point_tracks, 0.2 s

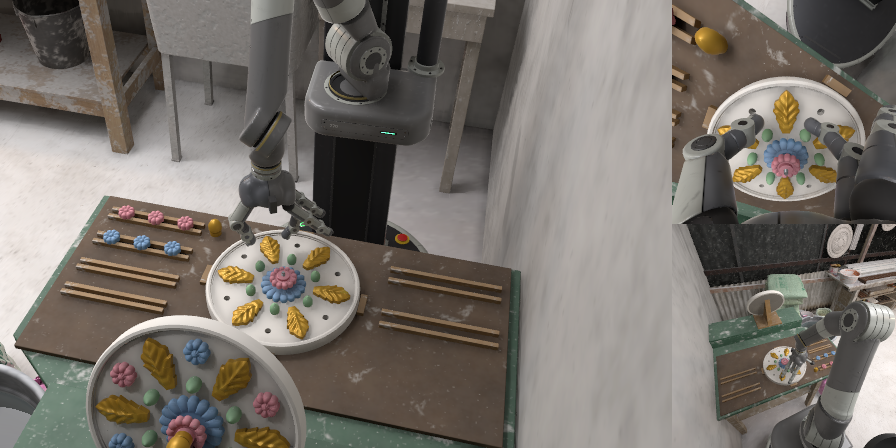R -144 21 1540, -4 71 70, 96 -16 22, 54, tips 0 -39 176, 30 121 160, 0 38 178, -30 122 160. Camera 1959, 4 -71 -70
0: (266.1, 191.0, 1.456)
1: (250.1, 235.7, 1.532)
2: (284.5, 230.1, 1.548)
3: (0.000, -0.039, 0.176)
4: (0.030, 0.121, 0.160)
5: (0.000, 0.038, 0.178)
6: (-0.030, 0.122, 0.160)

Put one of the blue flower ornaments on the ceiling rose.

0: (251.8, 187.6, 1.448)
1: (236.6, 229.8, 1.530)
2: (271.5, 229.6, 1.535)
4: (0.030, 0.125, 0.157)
6: (-0.030, 0.124, 0.157)
